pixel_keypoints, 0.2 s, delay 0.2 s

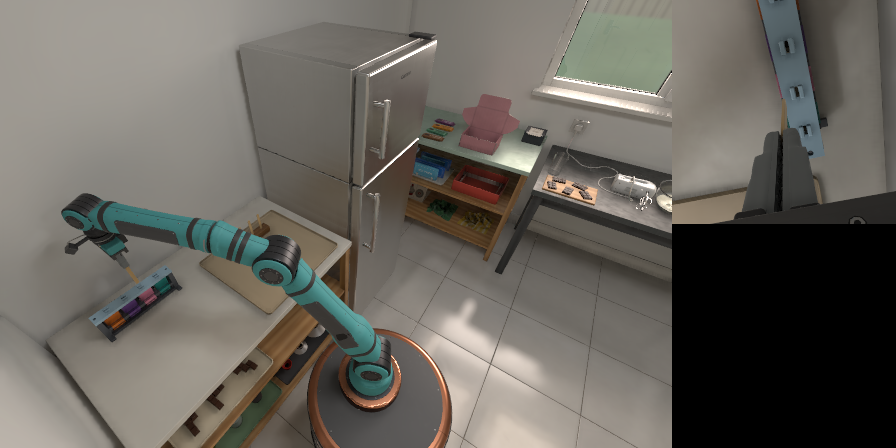R -696 130 1042, 1 73 68, -81 -39 43, 2. Base. Camera 1835, 0 -74 -67

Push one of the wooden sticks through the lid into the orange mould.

R233549451256588455254586452 B500500500
